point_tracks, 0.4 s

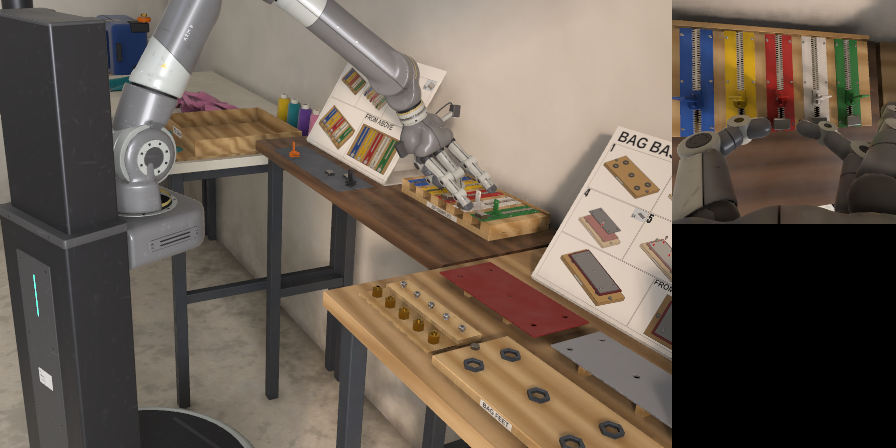R 239 -76 1580, 45 79 41, 40 24 -89, 30, tips 0 -28 158, 30 123 158, 0 25 160, -30 122 159. Camera 1406, 5 -93 -37
0: (424.8, 140.0, 1.531)
1: (441.2, 184.9, 1.603)
2: (453.8, 189.5, 1.558)
3: (0.000, -0.028, 0.158)
4: (0.030, 0.123, 0.158)
5: (0.000, 0.025, 0.160)
6: (-0.030, 0.122, 0.159)

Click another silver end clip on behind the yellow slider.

0: (395.5, 120.0, 1.568)
1: (413.2, 165.5, 1.637)
2: (423.5, 169.6, 1.591)
4: (0.030, 0.125, 0.157)
5: (0.000, 0.026, 0.160)
6: (-0.030, 0.125, 0.157)
